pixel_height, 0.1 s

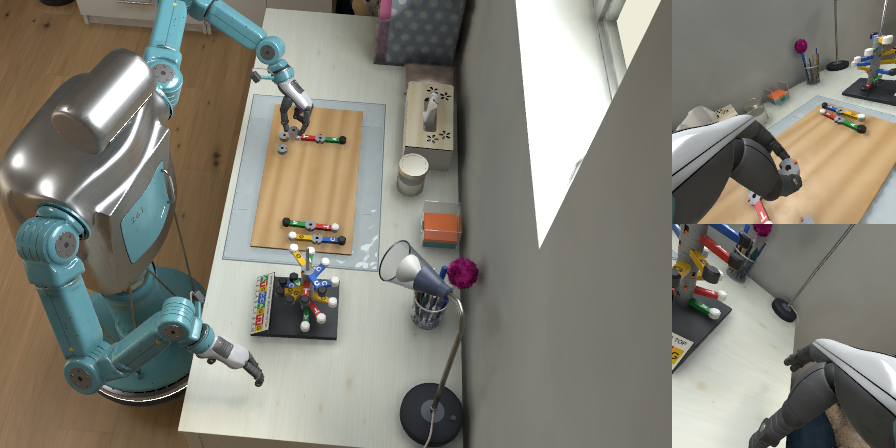R -171 1511 652, 0 100 0, 94 0 -34, 96, tips 15 -12 123, 21 106 124, 4 106 125. L -64 1498 1354, -15 91 -39, -93 0 36, 13, tips 15 -27 124, 15 -65 125, 7 -44 64. Base. Camera 1630, 3 82 57, 100 -3 0

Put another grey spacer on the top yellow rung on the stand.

R234368118 L296137157499501500487t501481494i503520493m500499499 B500500500
